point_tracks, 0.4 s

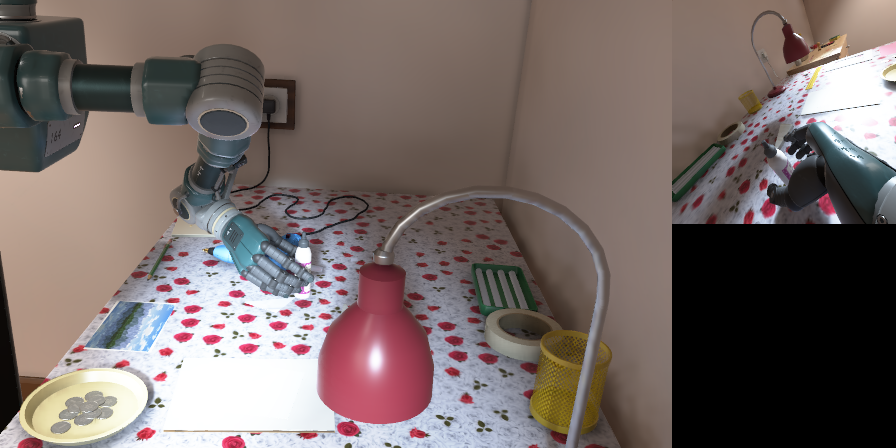R -55 67 1082, 86 45 26, 10 36 -93, 63, tips 15 16 124, 21 103 125, 4 85 125, -12 84 122, -28 86 109. Camera 1249, 4 -93 -36
0: (236.4, 231.6, 1.051)
1: (300.6, 253.9, 1.121)
2: (303.1, 274.9, 1.043)
3: (0.015, 0.016, 0.124)
4: (0.021, 0.103, 0.125)
5: (0.004, 0.085, 0.125)
6: (-0.012, 0.084, 0.122)
7: (-0.028, 0.086, 0.109)

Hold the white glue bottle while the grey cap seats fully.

0: (236.4, 231.6, 1.051)
1: (300.7, 254.5, 1.118)
2: (303.0, 274.0, 1.046)
3: (0.015, 0.018, 0.124)
4: (0.021, 0.104, 0.125)
5: (0.004, 0.076, 0.125)
6: (-0.012, 0.076, 0.122)
7: (-0.028, 0.081, 0.110)
